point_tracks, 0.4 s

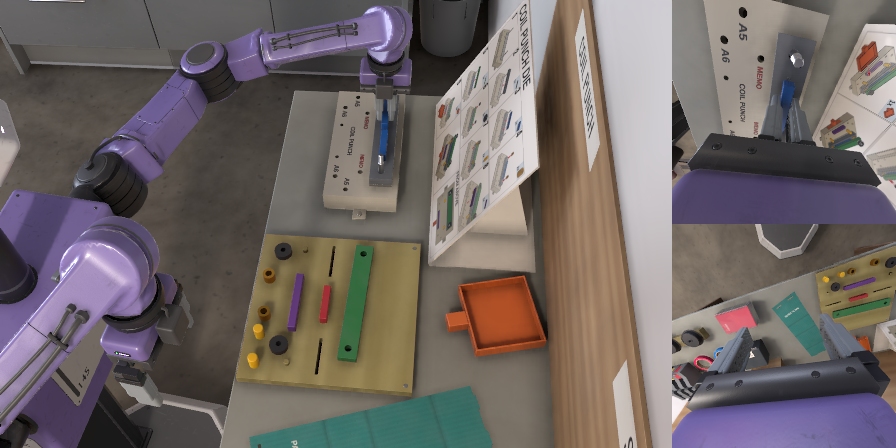R -205 159 882, 6 58 82, 23 -80 55, 94. L 100 -226 1479, 5 59 81, 99 6 -11, 12. Base. Camera 1148, -6 -59 -81
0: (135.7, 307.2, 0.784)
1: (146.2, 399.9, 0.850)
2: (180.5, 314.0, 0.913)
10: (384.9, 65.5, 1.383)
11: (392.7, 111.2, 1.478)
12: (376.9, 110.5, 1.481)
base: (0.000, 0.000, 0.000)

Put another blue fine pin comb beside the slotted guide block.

0: (135.7, 307.3, 0.784)
1: (146.2, 400.0, 0.850)
2: (180.5, 314.1, 0.913)
10: (385.1, 69.5, 1.391)
11: (390.0, 114.6, 1.487)
12: (380.1, 114.2, 1.489)
